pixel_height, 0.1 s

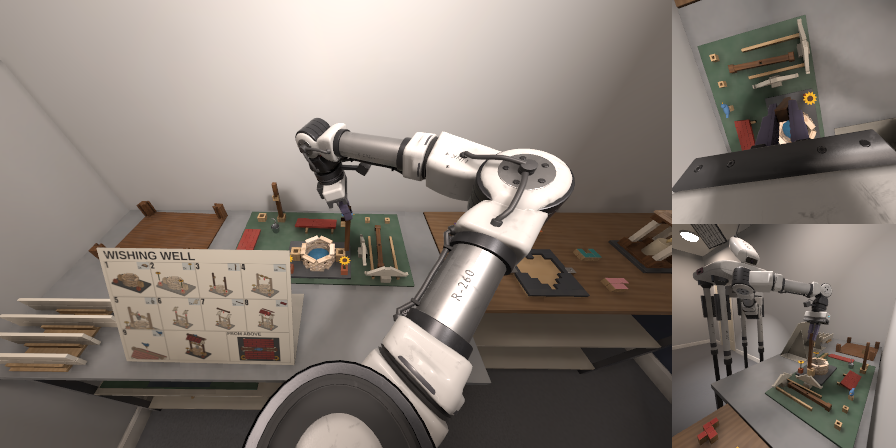R 33 412 468, 35 94 -1, -3 0 -100, 14. Base. Camera 641, 0 70 72, 100 0 0

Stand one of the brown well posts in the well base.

R342213226499501501486 B500500500
